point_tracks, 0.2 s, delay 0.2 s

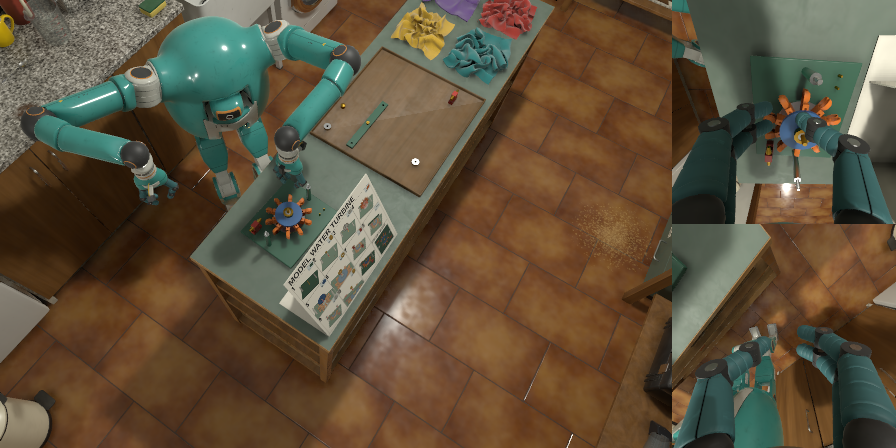R -539 -85 1508, -2 43 90, -96 24 -13, 28, tips 0 -23 145, 12 22 147, -12 22 147. L -146 -139 1573, -4 42 90, 81 55 -22, 25, tips 0 22 146, 12 -21 147, -12 -20 147. Base. Camera 1520, 2 -42 -91
0: (148.5, 175.8, 1.400)
1: (169.1, 194.0, 1.511)
2: (153.5, 197.5, 1.505)
3: (0.000, -0.023, 0.145)
4: (0.012, 0.022, 0.147)
5: (-0.012, 0.022, 0.147)
10: (288.1, 160.0, 1.464)
11: (295.5, 183.8, 1.568)
12: (284.6, 176.5, 1.578)
13: (0.000, 0.022, 0.146)
14: (0.012, -0.021, 0.147)
15: (-0.012, -0.020, 0.147)
base: (0.000, 0.000, 0.000)

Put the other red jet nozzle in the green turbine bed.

0: (148.6, 175.7, 1.400)
1: (169.2, 193.9, 1.511)
2: (153.4, 197.5, 1.505)
4: (0.012, 0.023, 0.147)
10: (312.8, 140.7, 1.492)
11: (318.7, 164.9, 1.596)
12: (307.8, 157.9, 1.606)
